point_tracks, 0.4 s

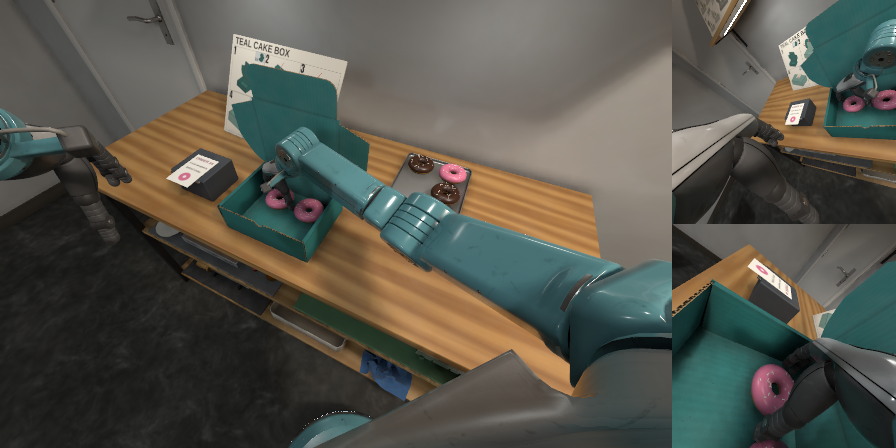R -150 -77 715, 0 63 78, -62 -61 49, 87, tips 14 -4 125, 21 100 126, 4 97 126. L -301 -28 363, 0 63 77, 37 72 -59, 96, tips 15 12 123, 21 -106 124, 4 -106 125. Base. Camera 537, 0 -63 -77
0: (271.0, 157.5, 0.621)
1: (290.0, 205.8, 0.688)
2: (269.4, 183.6, 0.741)
3: (0.014, -0.004, 0.125)
4: (0.021, 0.100, 0.126)
5: (0.004, 0.097, 0.126)
10: (38.5, 120.6, 0.270)
11: (109.0, 234.0, 0.329)
12: (118.8, 176.3, 0.397)
13: (0.015, 0.012, 0.123)
14: (0.021, -0.106, 0.124)
15: (0.004, -0.106, 0.125)
base: (0.000, 0.000, 0.000)

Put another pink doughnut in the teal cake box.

0: (264.0, 135.7, 0.552)
1: (286.5, 192.7, 0.617)
2: (262.9, 167.4, 0.674)
3: (0.015, -0.008, 0.125)
4: (0.021, 0.102, 0.126)
5: (0.004, 0.102, 0.125)
10: (38.4, 120.6, 0.270)
11: (108.9, 234.0, 0.329)
12: (118.8, 176.2, 0.397)
